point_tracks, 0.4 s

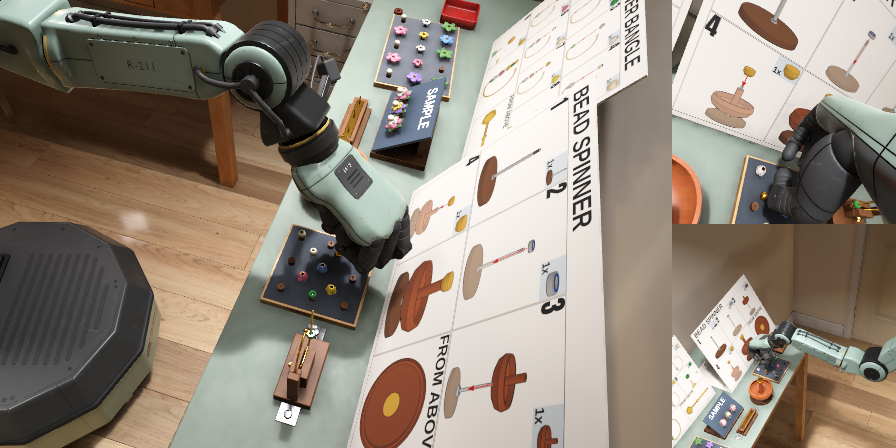R 28 30 665, -8 60 80, 83 48 -28, 3, tips 22 40 129, 24 73 131, 8 52 89, -14 48 80. Camera 598, 8 -60 -80
0: (369.6, 185.4, 0.569)
1: (349.5, 242.4, 0.668)
2: (364.8, 251.3, 0.661)
3: (0.022, 0.040, 0.129)
4: (0.024, 0.073, 0.131)
5: (0.008, 0.052, 0.089)
6: (-0.014, 0.048, 0.080)

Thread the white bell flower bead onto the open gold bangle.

0: (370.1, 186.7, 0.576)
1: (350.3, 243.1, 0.675)
2: (365.5, 251.9, 0.669)
4: (0.024, 0.072, 0.131)
6: (-0.014, 0.049, 0.079)
